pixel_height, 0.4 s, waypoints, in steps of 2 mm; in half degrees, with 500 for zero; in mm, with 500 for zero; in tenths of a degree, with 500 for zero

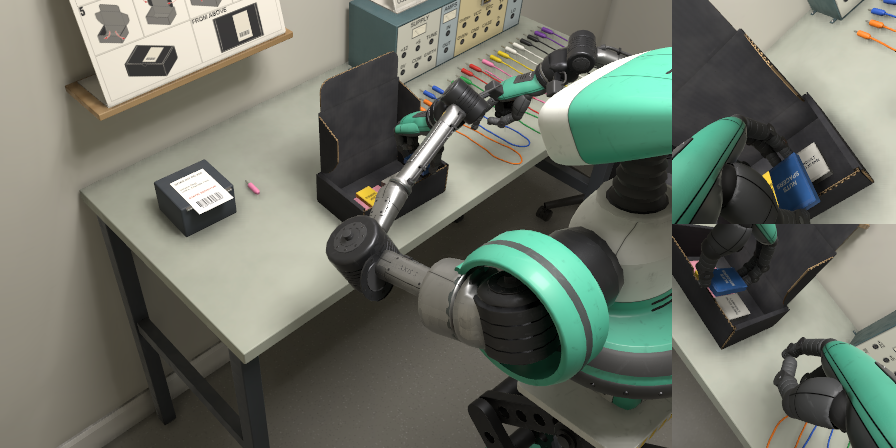R 344 880 1217, 1 100 0, -90 1 43, 0, tips 33 78 94, 29 109 121, 5 40 64, -10 37 59, -22 37 54. L 164 899 1149, 0 100 0, 62 0 -79, 51, tips 15 -10 125, 24 -77 126, 6 -76 125, -10 -43 56, -22 -42 51. Base. Camera 1862, 0 68 73, 100 0 0

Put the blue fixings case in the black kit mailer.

R506129491t500500500i500500500m500501500r500500500l500500501 L406154473500500500486t501485499i499507499m501507498r500500500l501501501 B500500500
